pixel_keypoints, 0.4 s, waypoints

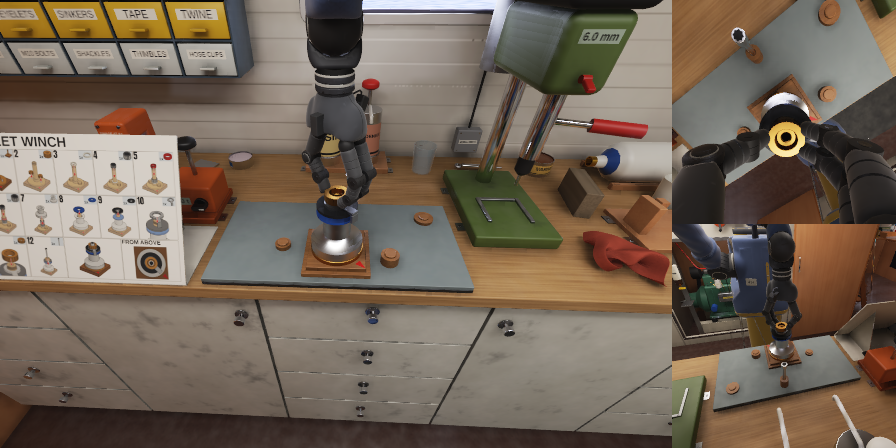R 0 -66 573, 1 77 64, 75 42 -52, 36, tips 0 -29 176, 15 30 178, -15 30 178. Camera 499, 0 -77 -63

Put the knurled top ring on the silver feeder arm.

R499355499499438501500456496t500521492i500481494m500482495
